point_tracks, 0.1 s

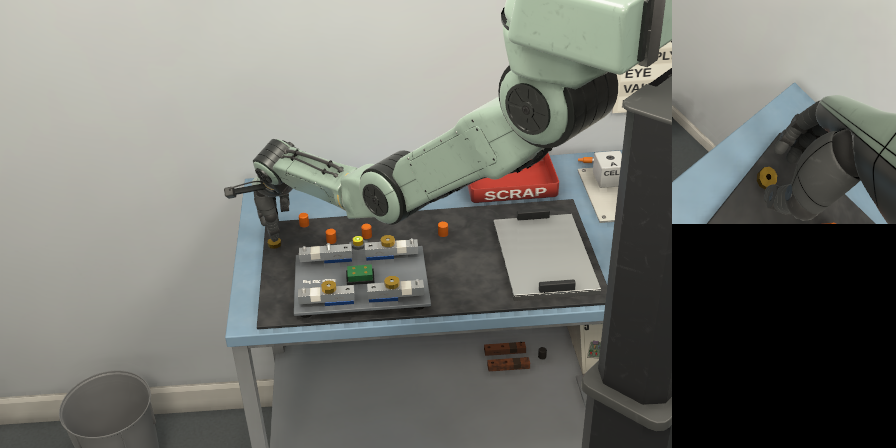R -140 4 2016, 8 81 57, -20 -55 81, 40, tips 19 26 148, 31 86 150, 8 85 150, -14 48 80. Base. Camera 1222, -8 -81 -58
0: (263.3, 178.1, 1.947)
1: (272.4, 232.6, 1.991)
2: (268.3, 217.2, 2.040)
3: (0.019, 0.026, 0.148)
4: (0.031, 0.086, 0.150)
5: (0.008, 0.085, 0.150)
6: (-0.014, 0.048, 0.080)
base: (0.000, 0.000, 0.000)

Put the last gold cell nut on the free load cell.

0: (263.4, 178.2, 1.947)
1: (272.4, 232.8, 1.991)
2: (268.3, 217.3, 2.041)
4: (0.030, 0.087, 0.150)
5: (0.008, 0.086, 0.150)
